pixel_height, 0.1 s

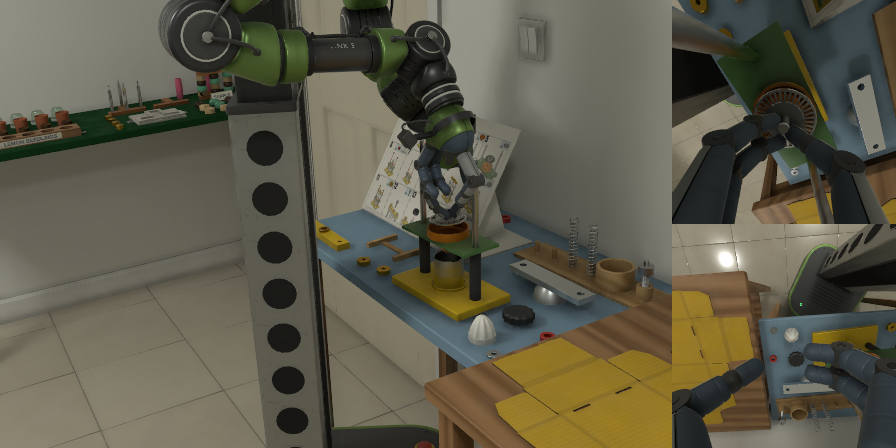R 150 451 1206, 0 100 0, -49 0 87, 36, tips 0 -27 130, 12 26 130, -12 26 130. L 175 553 1435, -1 100 0, 100 1 -4, 1, tips 0 10 145, 12 -12 147, -12 -5 145. Base. Camera 732, -2 37 93, 100 7 0

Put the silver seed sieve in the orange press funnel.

R449200281500500500499t500500499i500500500m500499499 L448213170505500505499t500497499i500507498m500500500 B500500500
